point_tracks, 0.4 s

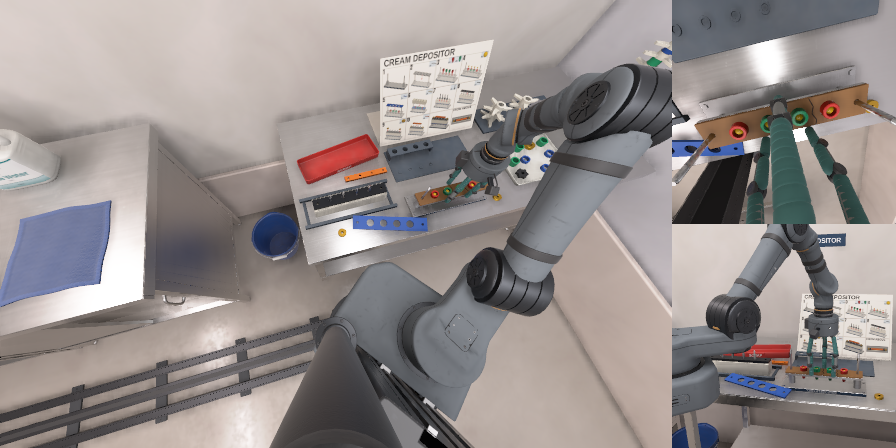R 419 -113 786, 0 37 93, 70 -66 26, 71. Base. Camera 766, 0 -36 -93
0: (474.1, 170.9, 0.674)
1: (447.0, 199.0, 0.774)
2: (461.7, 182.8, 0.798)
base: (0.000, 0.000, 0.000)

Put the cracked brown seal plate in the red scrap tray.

0: (481.0, 164.0, 0.643)
1: (452.9, 193.0, 0.744)
2: (465.8, 178.7, 0.764)
